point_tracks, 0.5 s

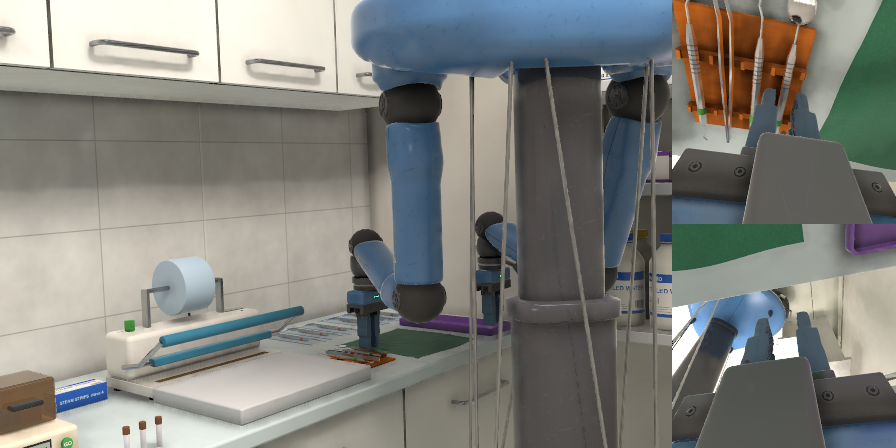R 380 230 1860, 4 100 6, 65 -7 76, 26. L 76 271 1766, 3 100 6, 65 -7 76, 18. Base. Camera 418, -4 -100 -6
0: (491.1, 268.8, 1.853)
1: (487.6, 319.8, 1.843)
2: (497.1, 316.7, 1.878)
10: (366.4, 289.2, 1.759)
11: (373.1, 339.7, 1.780)
12: (362.8, 342.8, 1.751)
base: (0.000, 0.000, 0.000)

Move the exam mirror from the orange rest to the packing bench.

0: (491.1, 268.8, 1.853)
1: (487.6, 319.8, 1.842)
2: (497.1, 316.7, 1.877)
10: (366.6, 294.1, 1.759)
11: (371.0, 345.3, 1.774)
12: (365.6, 346.9, 1.759)
